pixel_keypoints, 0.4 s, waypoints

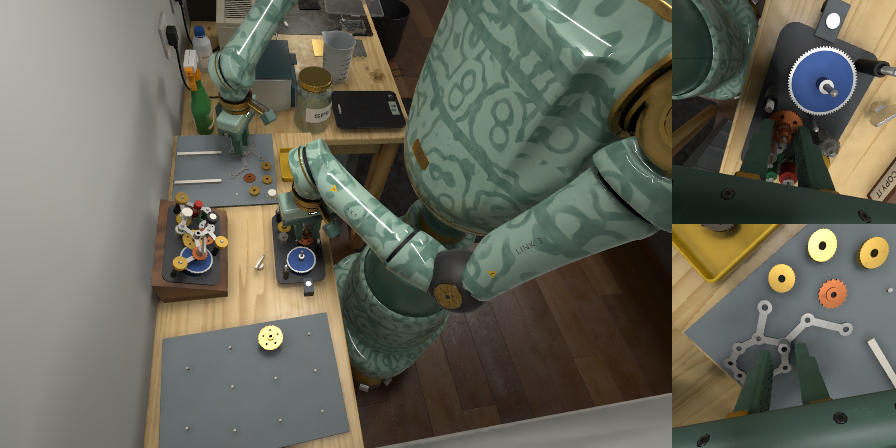R -231 -192 906, -12 54 83, -26 79 -55, 23. L -63 18 788, -12 55 83, -95 16 -25, 23. Base. Camera 731, 12 -54 -84

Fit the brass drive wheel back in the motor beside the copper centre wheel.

R400323499409373499402391499 L469462402455523411475511418 B500500500
